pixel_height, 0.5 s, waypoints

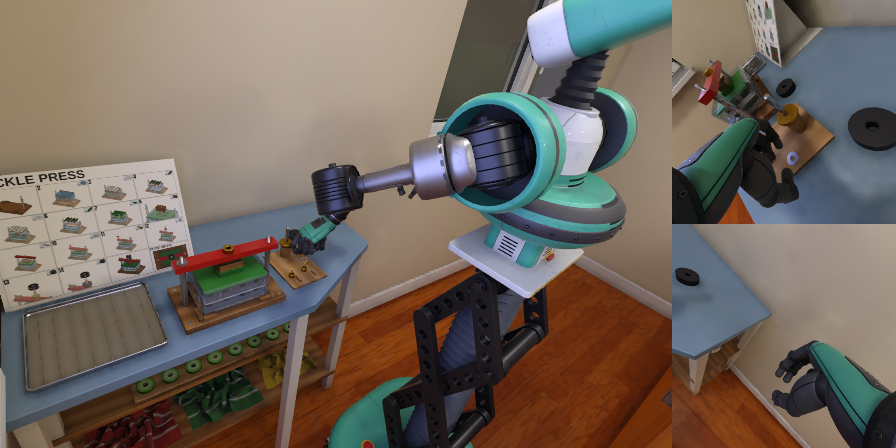R 339 565 1194, 0 100 -1, -77 0 64, 18, tips 15 30 125, 24 63 125, 6 63 126, -10 40 66, -21 39 60. L 15 687 930, 0 100 -1, 88 1 48, 19, tips 17 -23 106, 17 -70 108, 6 -44 74, -10 -41 66, -22 -39 59. Base. Camera 718, 8 52 85, 99 -15 0

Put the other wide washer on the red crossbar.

R406192154500500500501t500499500m500501500r500500500l500500500 L303260006500492500501t500500500i500500500m500500500r500500499l500500500 B500500500
